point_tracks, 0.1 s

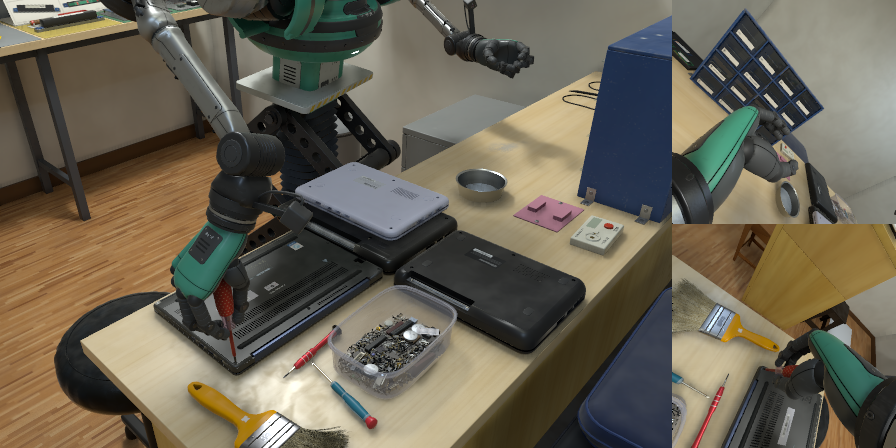R -139 125 768, 13 74 66, -74 52 -43, 10, tips 16 32 124, 23 58 125, 6 56 125, -10 44 56, -22 42 50. L 373 -357 1317, -19 52 -83, -98 -5 20, 42, tips 15 -18 124, 23 -75 126, 6 -75 125, -10 -40 66, -21 -39 60. Base. Camera 584, -2 -86 -51
0: (199.5, 254.6, 0.689)
1: (235.6, 314.1, 0.775)
2: (216.3, 327.9, 0.762)
3: (0.016, 0.032, 0.124)
4: (0.023, 0.058, 0.125)
5: (0.006, 0.056, 0.125)
6: (-0.010, 0.044, 0.056)
7: (-0.022, 0.042, 0.050)
10: (504.1, 43.9, 1.417)
11: (491.6, 59.2, 1.323)
12: (520.9, 59.2, 1.311)
13: (0.015, -0.018, 0.124)
14: (0.023, -0.075, 0.126)
15: (0.006, -0.075, 0.125)
16: (-0.010, -0.040, 0.066)
17: (-0.021, -0.039, 0.060)
base: (0.000, 0.000, 0.000)

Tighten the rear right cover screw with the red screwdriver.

0: (198.5, 257.5, 0.690)
1: (233.4, 318.4, 0.774)
2: (219.6, 327.4, 0.766)
3: (0.017, 0.050, 0.119)
4: (0.022, 0.049, 0.122)
5: (0.006, 0.051, 0.123)
7: (-0.021, 0.042, 0.050)
10: (504.2, 43.9, 1.416)
11: (491.7, 59.2, 1.323)
12: (521.1, 59.3, 1.311)
13: (0.015, -0.018, 0.125)
16: (-0.010, -0.041, 0.066)
